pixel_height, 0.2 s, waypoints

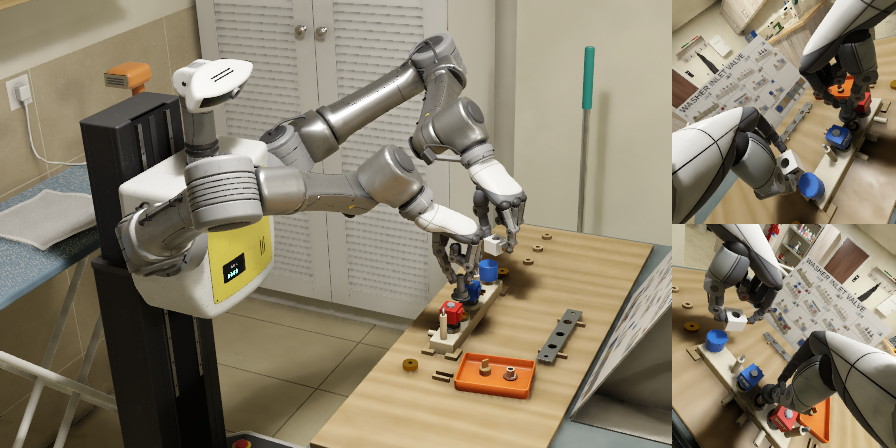R 171 832 1560, 5 100 -1, 98 -5 -19, 2, tips 16 37 134, 17 61 135, 7 49 68, -11 46 60. L 253 824 1670, 3 100 -4, -59 5 80, 23, tips 14 -24 134, 16 -78 135, 7 -48 70, -11 -46 61. Base. Camera 954, -2 42 91, 100 6 0

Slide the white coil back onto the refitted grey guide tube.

R459276119500500500498t501513496i502488495m500499500r500500500 L498240132500500501485t500493499i501506499m500500500r500500500 B500500500
